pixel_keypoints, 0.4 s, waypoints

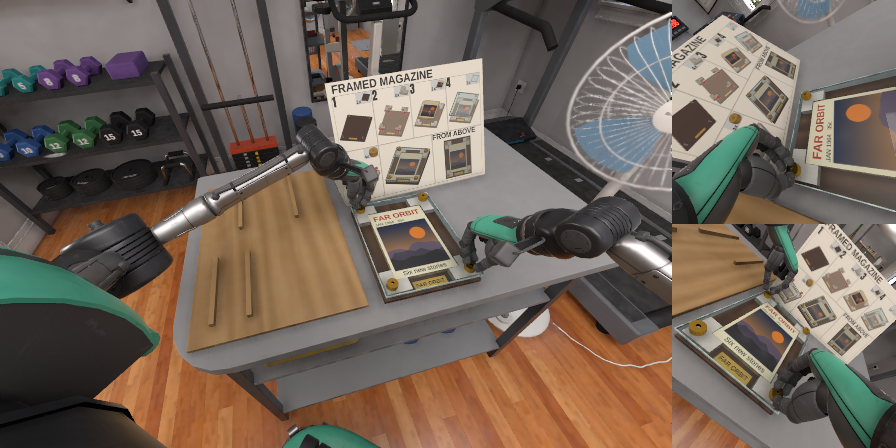R 268 73 527, 6 69 72, -32 -67 67, 5, tips 15 37 125, 24 57 125, 6 57 125, -10 40 66, -21 39 60. L 56 -52 658, 5 69 72, -65 58 -50, 6, tips 15 -36 125, 24 -57 125, 6 -57 126, -10 -40 66, -22 -39 60. Base. Head 25 40. Camera 1302, -5 -69 -72

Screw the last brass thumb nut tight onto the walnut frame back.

R660489501645558508629550495t500500500i499500501m500501500r500500501l500500500 L523403503523471502521463502t500501500i501500500m500500500r500500500l500500500 B500500500 E497500
